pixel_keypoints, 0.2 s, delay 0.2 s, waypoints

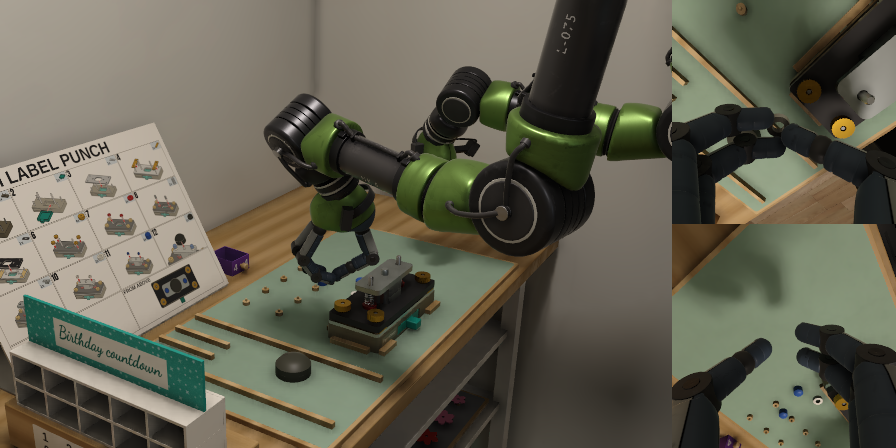R 166 -18 1453, -2 93 37, 48 33 -81, 19, tips 0 -19 145, 12 18 146, -12 17 146. L -6 81 1194, -13 89 43, 98 5 18, 0, tips 0 7 128, 12 -16 131, -12 -5 129. Base. Camera 630, 2 -93 -37

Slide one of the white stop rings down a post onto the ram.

R597386500586477501600489498t500500500i500500500m500500500 L537435530542548524526552520t500498498i500507497m500500500 B500500500
